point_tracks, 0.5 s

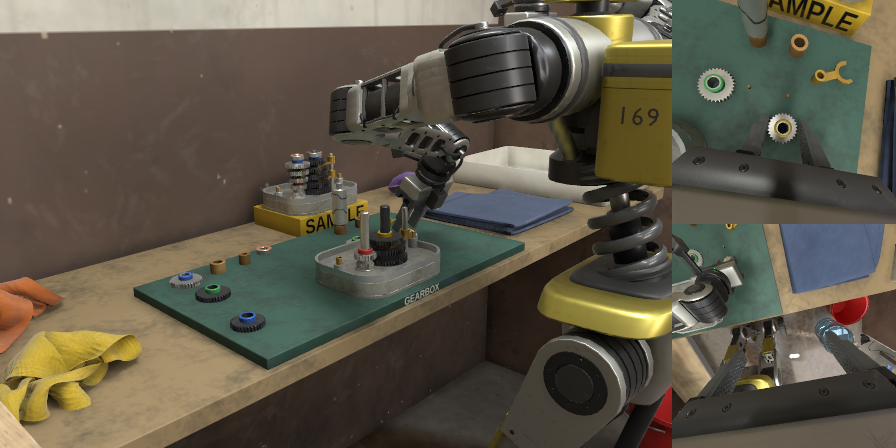R 366 -276 1213, 3 96 28, 72 -22 66, 110. L 146 -1 1327, -32 74 59, 71 -22 67, 40. Base. Camera 1228, -3 -96 -28
0: (530.4, 12.0, 1.179)
1: (508.6, 80.6, 1.170)
2: (543.8, 76.0, 1.256)
10: (428.8, 177.7, 1.256)
11: (414.2, 219.5, 1.347)
12: (395.8, 225.8, 1.307)
base: (0.000, 0.000, 0.000)

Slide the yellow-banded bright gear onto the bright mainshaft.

0: (530.3, 11.9, 1.179)
1: (508.6, 80.6, 1.169)
2: (543.8, 76.0, 1.256)
10: (428.7, 180.3, 1.258)
11: (408.3, 223.9, 1.336)
12: (402.1, 226.0, 1.322)
